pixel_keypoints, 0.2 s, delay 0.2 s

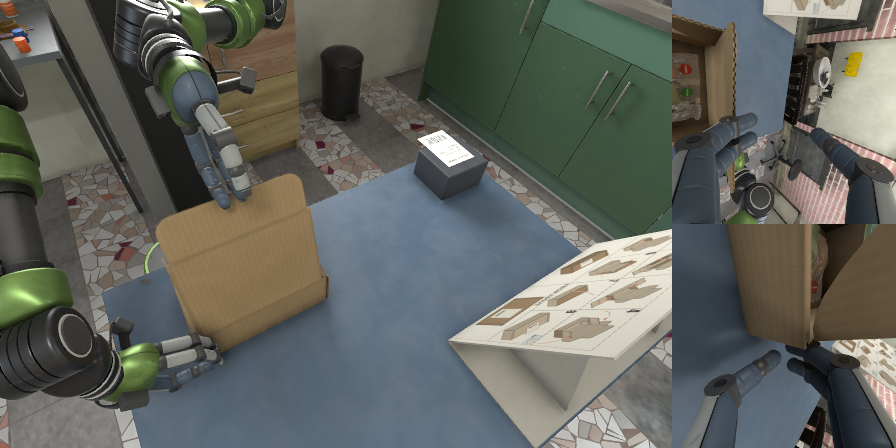R -195 211 590, 67 11 73, 54 -76 -38, 4, tips 0 -11 145, 12 10 146, -12 10 146. L -117 -41 445, 41 91 12, 40 -6 -91, 58, tips 0 38 146, 12 -37 147, -12 -37 147. Base. Camera 640, 3 -64 -77

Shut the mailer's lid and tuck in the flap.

R290723500369712502377694499t500499500i500501500m500500500 L354308509406443501395458511t500500500i500493501m500497501
